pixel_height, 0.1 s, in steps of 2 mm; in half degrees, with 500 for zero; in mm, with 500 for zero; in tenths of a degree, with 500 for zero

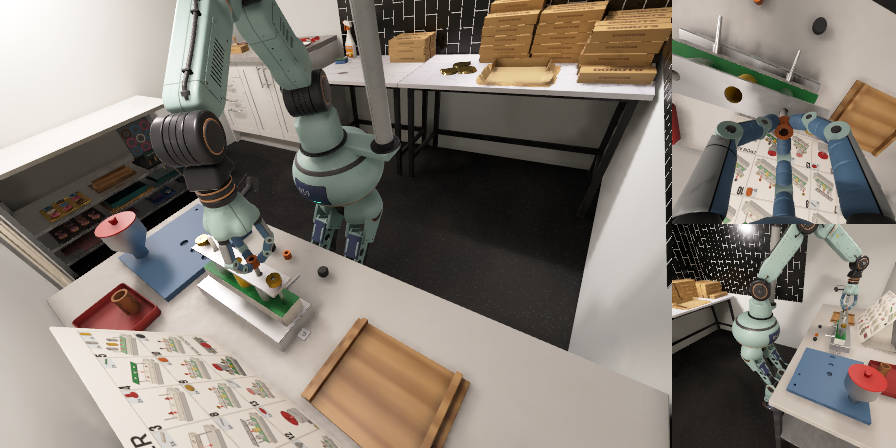R -233 406 401, 0 100 0, 70 0 -71, 16, tips 0 -15 146, 13 8 146, -15 9 146. Base. Camera 1397, -11 65 75, 99 17 0

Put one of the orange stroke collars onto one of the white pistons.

R252260493500500500485t500511495i487492492m514492492 B500500500
